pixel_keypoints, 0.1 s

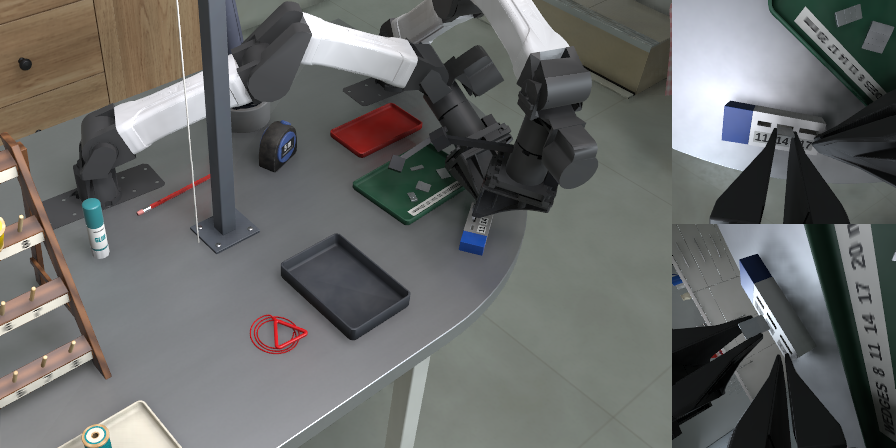R 227 -40 1311, 51 84 -17, -25 33 91, 4. L 216 -24 1273, -15 70 70, 30 -64 71, 14. Camera 866, 4 -74 -67

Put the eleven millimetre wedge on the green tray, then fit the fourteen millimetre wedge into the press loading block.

R603366500648455498639466502 L664384501643466499640484502
